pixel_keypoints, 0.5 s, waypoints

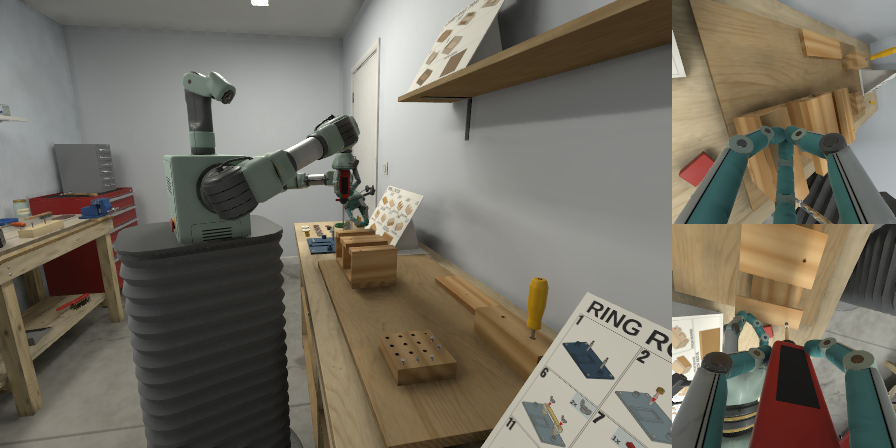R 33 -120 1248, 1 97 24, -100 -1 8, 39, tips 0 -22 145, 30 17 146, -23 13 146. L 116 -6 1295, 39 81 -44, 37 -58 -73, 0, tips 0 9 146, 5 -4 146, -8 -2 146. Base. Camera 462, -1 -97 -22

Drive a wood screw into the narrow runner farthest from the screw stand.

R507411502513459503502459502t500534478i448474455m551477449 L515466499529499500527503500t500497498i497503498m505501498 B500500500
